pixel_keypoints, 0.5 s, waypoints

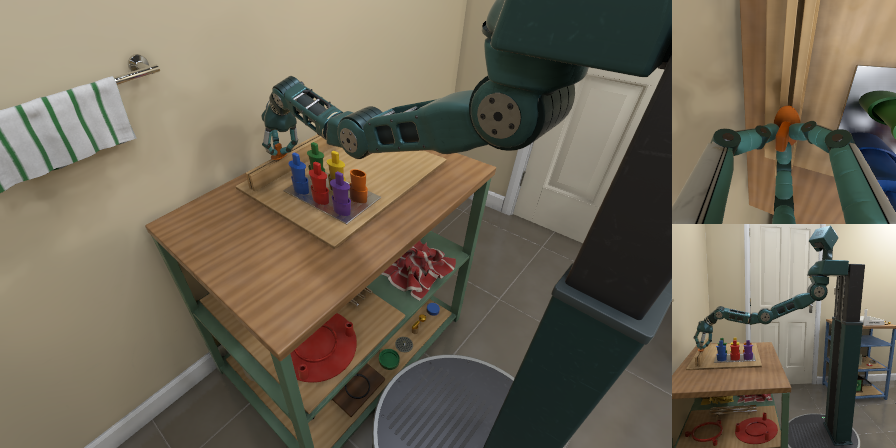R -175 -226 1181, -14 64 75, 36 74 -57, 13, tips 0 -15 151, 13 7 151, -13 7 151. Base. Camera 679, -6 -76 -65

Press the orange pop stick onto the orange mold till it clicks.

R440305462438358462440364468t500506498i492495496m506496497 B500500500
